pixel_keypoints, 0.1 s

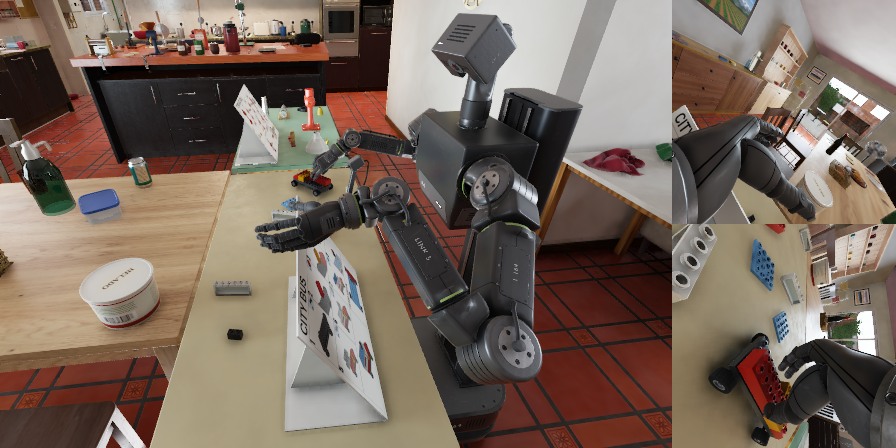R -70 -199 1394, -43 46 77, -65 44 -62, 42, tips 12 12 104, 20 68 105, 5 65 105, -8 34 52, -18 34 48. L -105 -11 616, -87 -4 49, 45 -50 74, 81, tips 13 10 103, 18 -89 104, 3 -89 105, -11 -90 102, -24 -88 86. Base. Camera 1425, -1 -83 -55

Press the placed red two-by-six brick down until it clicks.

R494395495486419493478426498t500501500i500499500m500500500r500500502l500500500 L499494501 B500500500
